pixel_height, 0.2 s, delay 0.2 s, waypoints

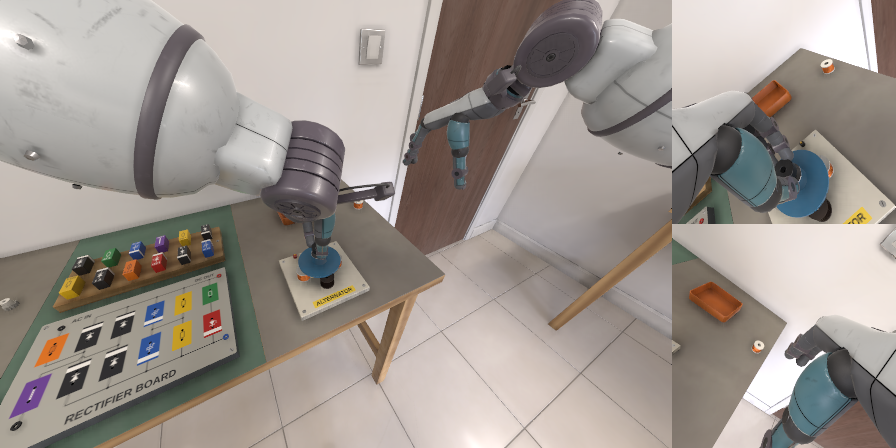R 221 222 478, 0 100 0, -51 0 86, 119, tips 21 -14 152, 30 130 154, 6 130 154. L -36 333 344, 2 100 0, 23 0 -97, 20, tips 23 -36 153, 31 -78 154, 5 -76 154. Base. Head -20 39. Camera 432, 0 63 78, 100 0 0

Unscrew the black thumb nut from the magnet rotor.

R433168210500500500500t500500500i500500500m500500500 L317244098500445501485t501488497i499511497m500502499 B500500500
